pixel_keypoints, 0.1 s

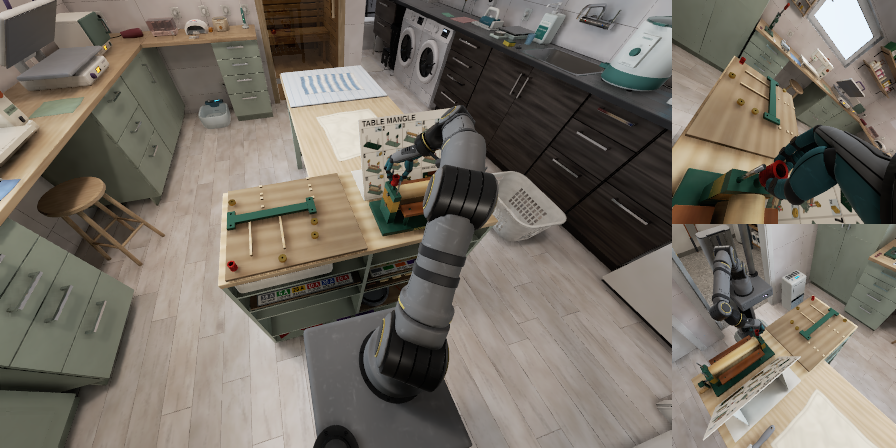R 188 -145 724, 0 61 79, -96 -23 18, 16, tips 13 24 104, 18 54 105, 3 52 104. Base. Head -13 52. Camera 685, 0 -62 -79

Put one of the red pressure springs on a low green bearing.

R568380503562431504555429501t502512497i499491497m500497499 B500500500 E500500
